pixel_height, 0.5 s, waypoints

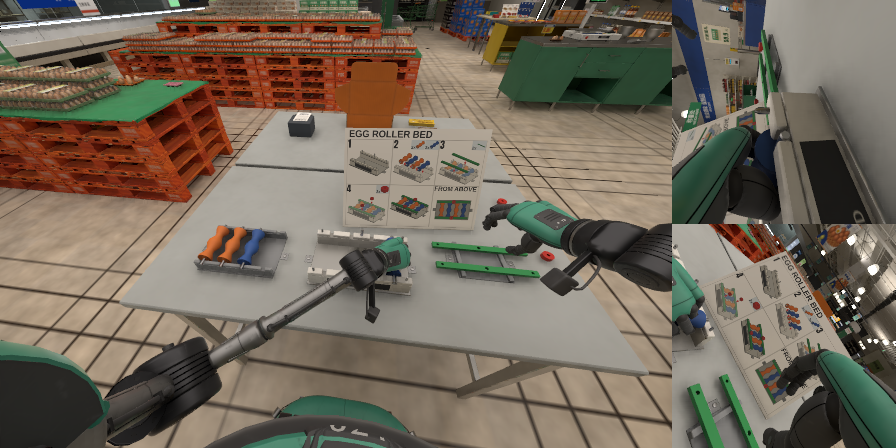R 354 370 317, 13 91 39, -41 -31 86, 46, tips 15 16 125, 23 77 125, 6 77 125, -10 40 66, -21 39 60. L 141 518 374, -2 72 70, -99 8 -11, 0, tips 17 -43 122, 24 -57 124, 6 -55 124, -10 -43 56, -22 -42 51. Base. Camera 540, -1 72 69, 100 1 0

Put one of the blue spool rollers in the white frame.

R500235170500500500501t500500500i500500500m500500500l500500500 L388255024500500500553t498529503i500476501m500474501r500502508l501503505 B500500500
